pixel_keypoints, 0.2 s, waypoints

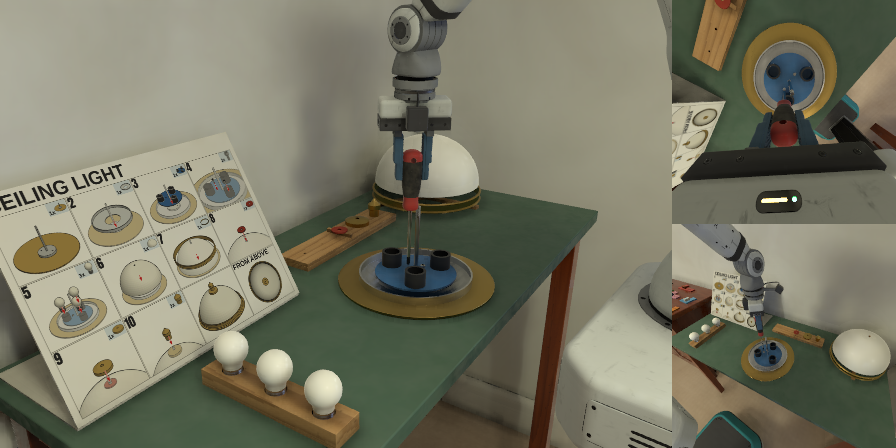R 124 -85 1000, 1 93 38, 100 -2 2, 31. Base. Camera 497, -1 -93 -37

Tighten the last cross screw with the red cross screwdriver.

R577323505562432505586431504
